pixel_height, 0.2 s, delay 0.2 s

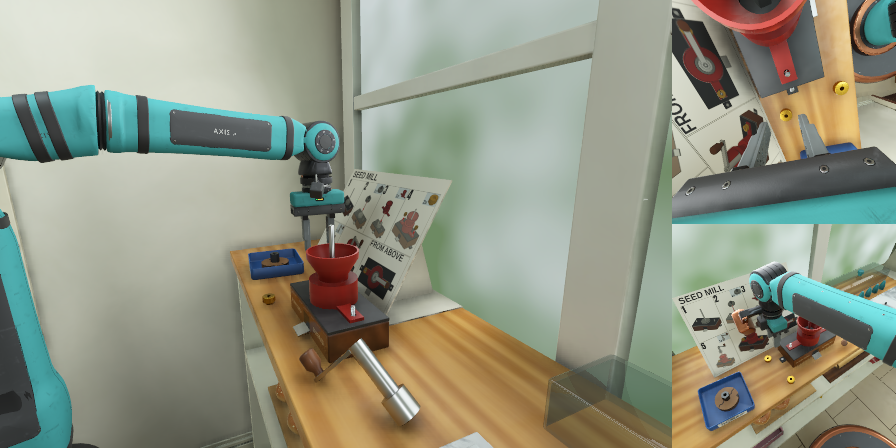R -44 216 749, 0 100 -1, -96 0 -29, 40. Camera 334, -1 22 98, 100 3 0

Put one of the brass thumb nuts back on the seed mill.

R317270048501468501500
